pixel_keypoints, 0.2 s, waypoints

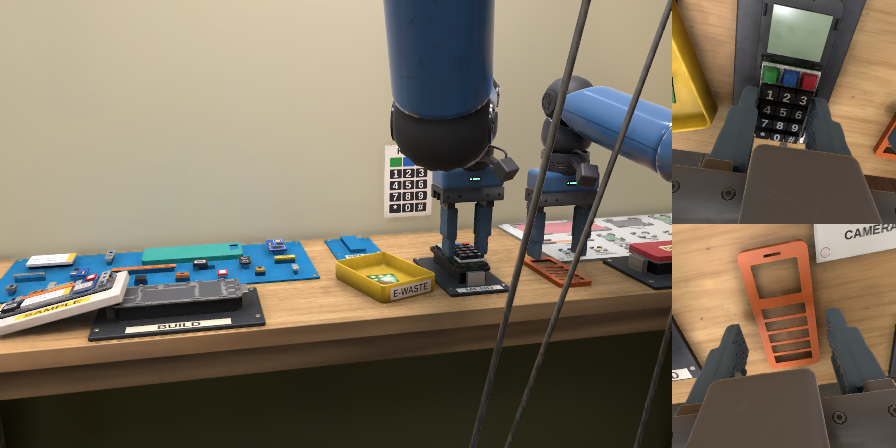R 341 37 1003, 0 97 26, 98 -6 20, 65. L 194 33 979, 1 97 26, 98 -6 20, 41. Base. Camera 340, -1 -97 -26

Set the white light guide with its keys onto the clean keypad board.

R725422501693538500743533501 L630414501643529500609533500
